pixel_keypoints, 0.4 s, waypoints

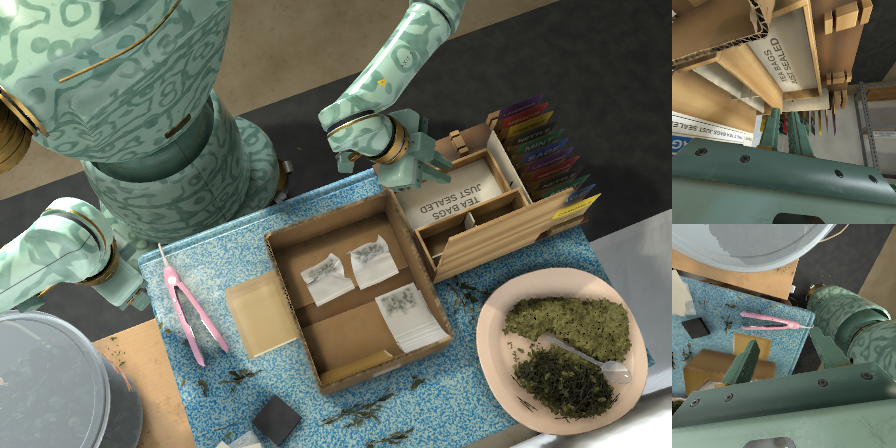R -295 80 970, -2 30 95, -77 -61 18, 72. L 167 -82 1112, 70 27 66, 14 -96 25, 13. Base. Camera 1147, -2 -34 -94

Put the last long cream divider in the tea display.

R259552501309618500261554501 L577305521625363508613388513 B500500501
